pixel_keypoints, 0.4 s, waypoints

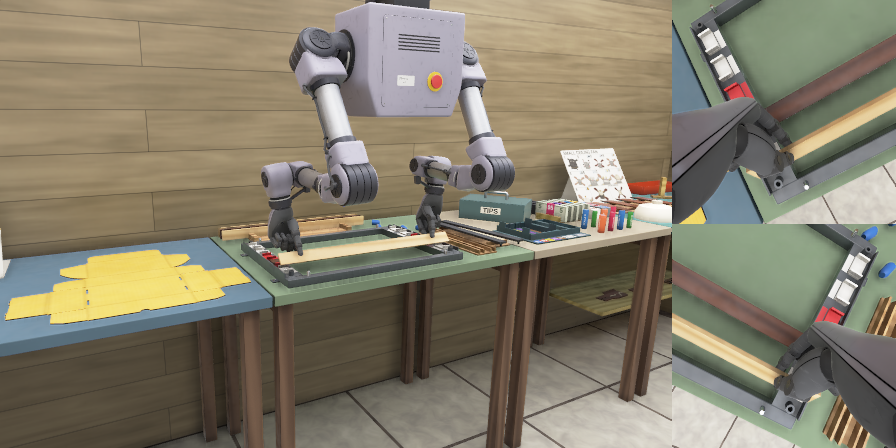R 305 37 1621, 13 88 -46, -35 48 81, 0, tips 14 38 124, 21 54 125, 5 45 63, -12 42 56, -28 39 51. L -104 82 1413, 44 84 -31, 35 -48 -80, 0, tips 14 -39 124, 21 -55 125, 5 -45 63, -12 -42 56, -28 -40 51. Base. Camera 462, 0 -98 -22

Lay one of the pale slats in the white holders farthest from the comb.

R585474501594519501591524501t505529486i498472484m500500500r500499501l500500501 L445495502464546502461551502t505472486i498528484m500500500r500500500l500501500 B500500500
